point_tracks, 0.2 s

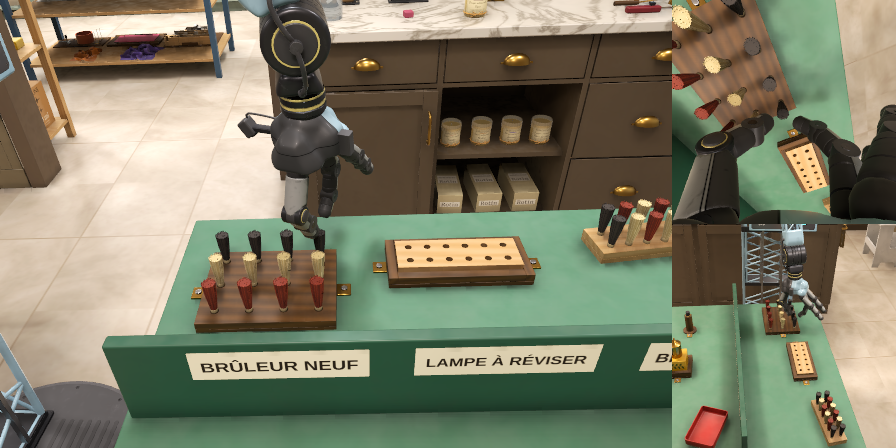R -27 -15 817, 8 76 64, 41 -61 67, 25, tips 0 -26 175, 30 123 159, 0 22 178, -30 123 159. Base. Camera 574, -4 -81 -59
0: (307.8, 144.9, 0.740)
1: (310.0, 222.4, 0.802)
2: (323.1, 204.3, 0.832)
3: (0.000, -0.026, 0.175)
4: (0.030, 0.123, 0.159)
5: (0.000, 0.022, 0.178)
6: (-0.030, 0.123, 0.159)
base: (0.000, 0.000, 0.000)

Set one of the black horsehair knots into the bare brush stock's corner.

0: (307.9, 145.6, 0.740)
1: (309.8, 223.4, 0.802)
2: (323.5, 204.5, 0.834)
3: (0.000, -0.026, 0.177)
4: (0.030, 0.125, 0.157)
5: (0.000, 0.024, 0.178)
6: (-0.030, 0.125, 0.157)
